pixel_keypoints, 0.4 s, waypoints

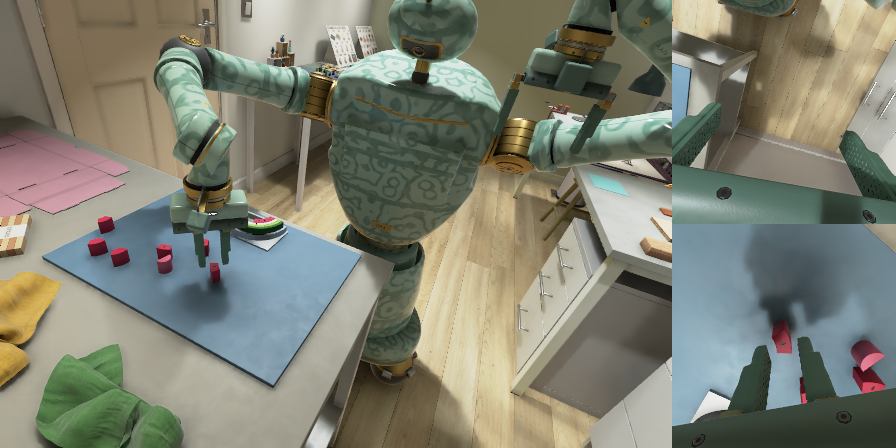R -213 58 592, -15 82 55, -92 9 -38, 26. L 331 -144 559, -14 82 55, 93 30 -21, 110. Base. Camera 1218, 15 -82 -55

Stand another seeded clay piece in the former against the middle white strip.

R373467511391551509363556509 L738249500 B500500500
